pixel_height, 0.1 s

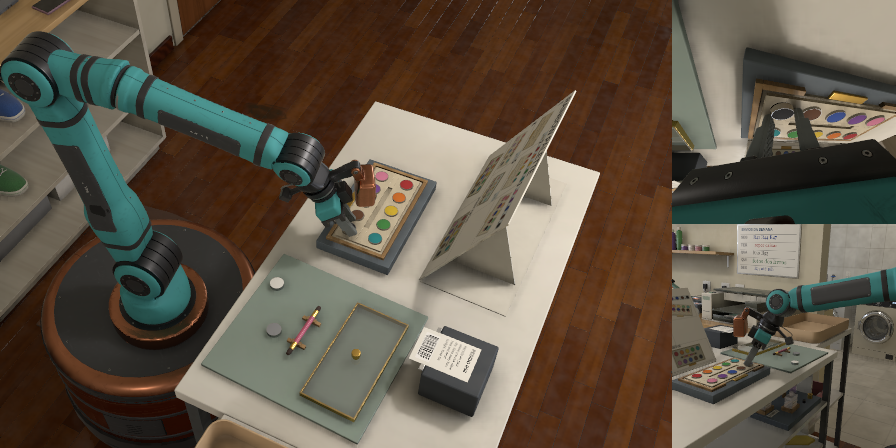R 36 1275 1103, 46 89 3, -6 0 100, 28. Camera 1328, 0 76 65, 100 0 0

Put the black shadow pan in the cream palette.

R348224051501500490492
